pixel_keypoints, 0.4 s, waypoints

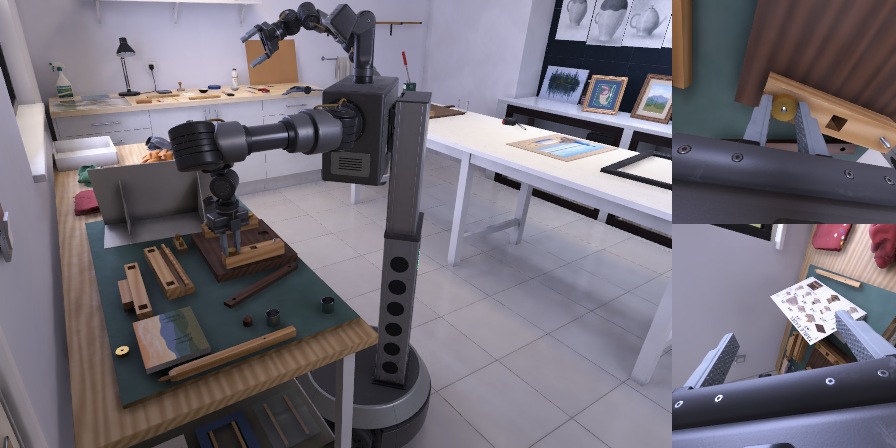R -335 -657 1690, -74 64 -20, 14 44 89, 110. L -314 74 1321, -2 90 44, 77 -27 58, 27. Base. Camera 736, 1 -90 -43

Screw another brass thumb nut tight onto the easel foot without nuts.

R436217500407223500417262500 L391481500401536487389534513 B500500501
